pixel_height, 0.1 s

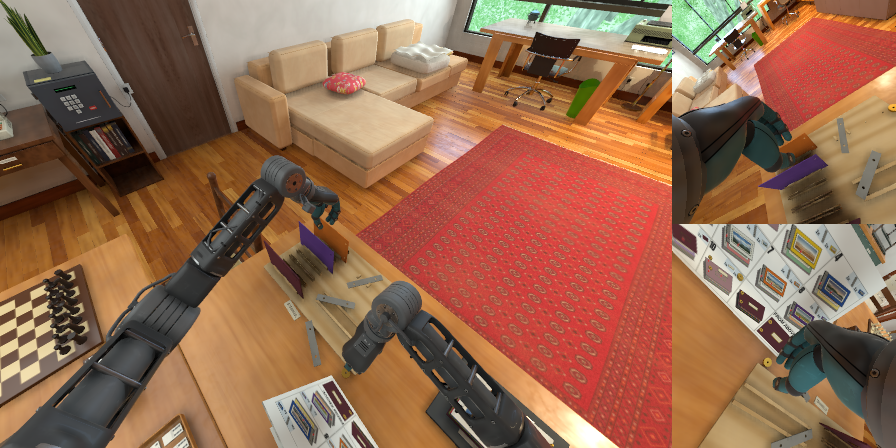R 68 665 173, 9 95 29, -69 27 -68, 22, tips 15 29 125, 24 65 126, 6 65 126, -10 40 66. L -30 535 481, -3 100 -5, -74 -6 -68, 20, tips 15 -29 124, 24 -64 125, 7 -64 125, -10 -41 65. Base. Camera 817, 0 75 66, 100 0 0

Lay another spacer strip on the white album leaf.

R343342136495518504501t500500500m500500500r500500500 L324221282500500500501t500500500m500500500r500500499 B500500500
